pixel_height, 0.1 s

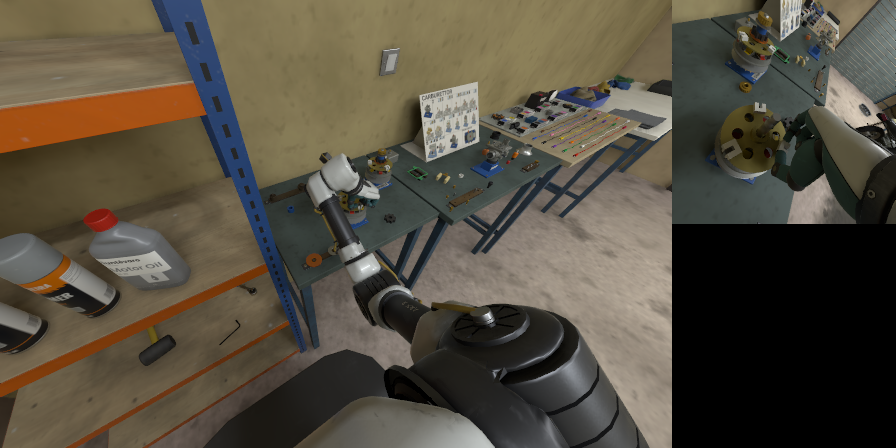R 86 512 551, -4 100 6, 84 0 55, 6, tips 19 31 107, 18 60 108, 7 45 63, -10 43 56, -22 42 51. Base. Head -31 46. Camera 611, 1 73 68, 100 -1 0

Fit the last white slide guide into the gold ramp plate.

R359206099500500500494t501522487i505478485m500500500r500500500l501500500 B500500500
